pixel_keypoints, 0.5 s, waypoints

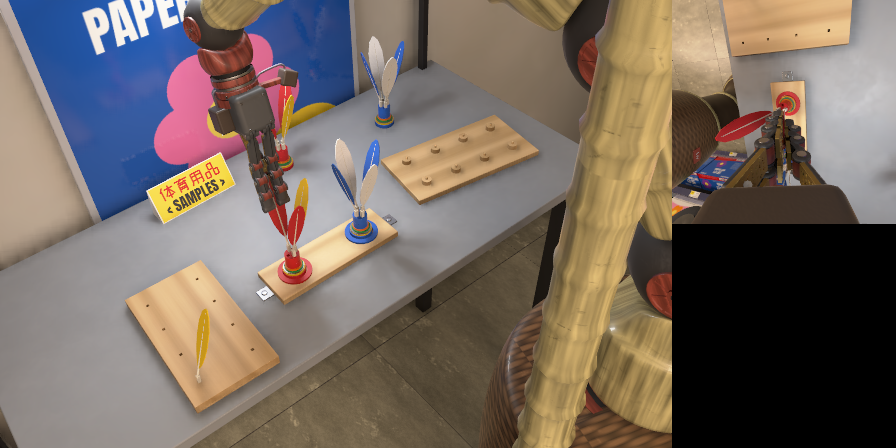R -99 -43 1080, 23 84 49, -52 -32 79, 0. Base. Camera 873, -7 -71 -70

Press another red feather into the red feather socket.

R415363509439469509434463508 B500500500
